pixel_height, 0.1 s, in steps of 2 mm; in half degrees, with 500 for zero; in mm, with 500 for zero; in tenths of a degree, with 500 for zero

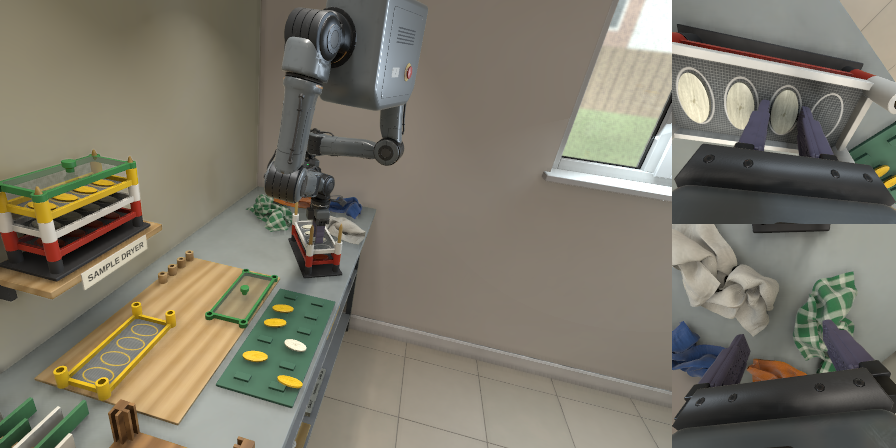R -72 564 1535, 0 100 0, -90 0 -45, 94. L 1 646 1245, 1 100 0, 30 0 -96, 37. Base. Camera 1546, 5 43 90, 99 -11 0

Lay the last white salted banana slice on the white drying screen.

L315235453500500500500 B500500500
